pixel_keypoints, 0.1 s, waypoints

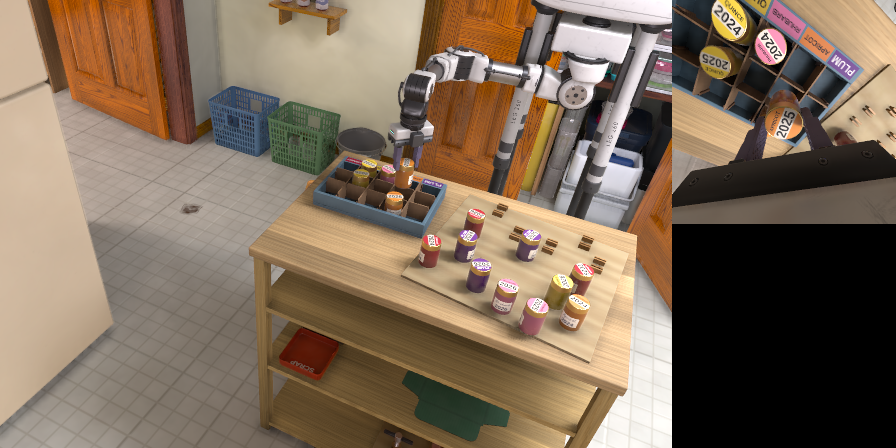R 194 -167 1537, -6 79 61, 94 -17 31, 47. Base. Camera 1783, 6 -79 -60

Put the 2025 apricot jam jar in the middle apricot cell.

R572370515558428516576425514 B500501500
